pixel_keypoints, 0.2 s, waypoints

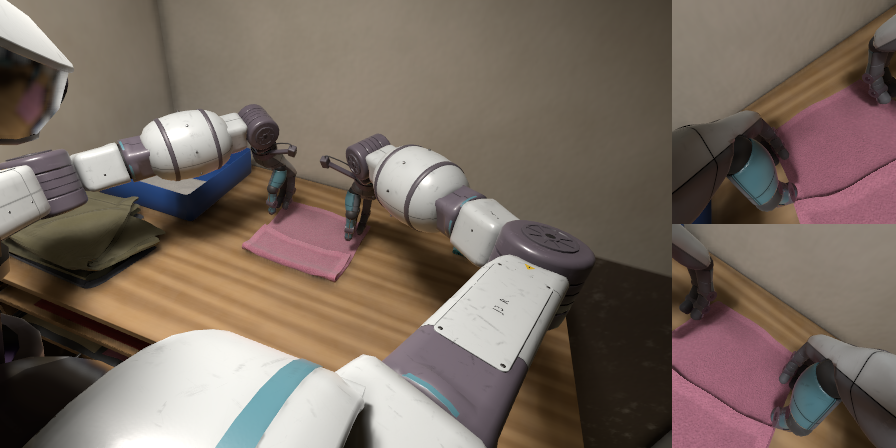R 43 16 1057, -20 91 35, 29 -29 91, 41, tips 21 27 153, 30 88 154, 6 89 154. L -164 -53 1121, -16 93 34, -35 27 -90, 40, tips 21 -28 153, 30 -88 154, 6 -88 154. Base. Camera 683, 9 -81 -58

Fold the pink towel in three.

R527439510515506520520496512t500499500i500500500 L450405510441468519450461511t500501500i500500500m500499500 B500500500
